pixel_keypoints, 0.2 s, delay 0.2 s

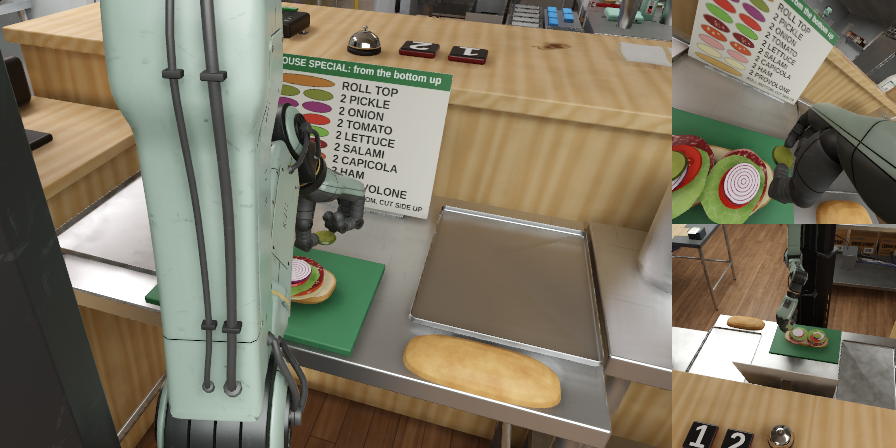R -19 26 872, -3 83 55, 64 -41 65, 17, tips 22 31 129, 23 81 131, 8 53 90, -13 48 79. Base. Camera 609, 4 -84 -54

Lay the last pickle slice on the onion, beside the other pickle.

R459454510452554510466542507t501501500i500499500m500499500r500500500 B500500500
